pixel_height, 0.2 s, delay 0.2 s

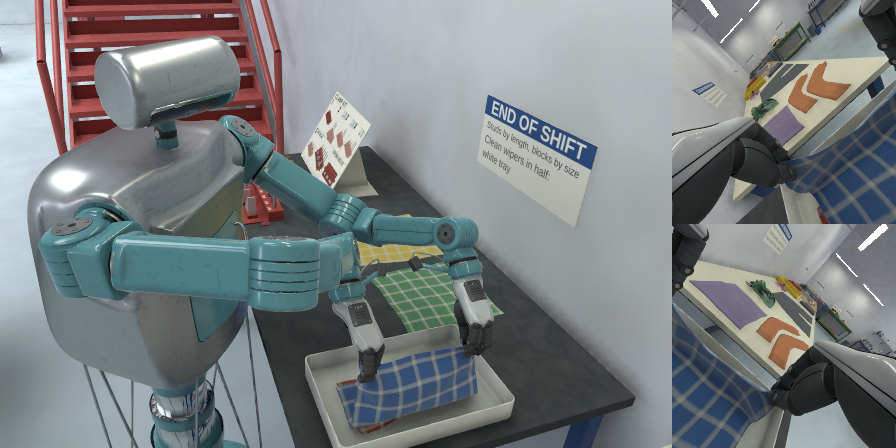R 71 693 690, 4 99 -10, 32 -10 -94, 0, tips 17 38 125, 21 50 125, 4 46 125. L 267 693 758, 3 99 -10, -32 10 94, 0, tips 14 -41 125, 20 -52 126, 3 -47 125. Base. Camera 834, 1 49 87, 100 -2 0

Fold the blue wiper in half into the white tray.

R361370122495500498500t501518493i499487495m500496497 L460346122495500498500t502481493i499514494m501505497 B500500500
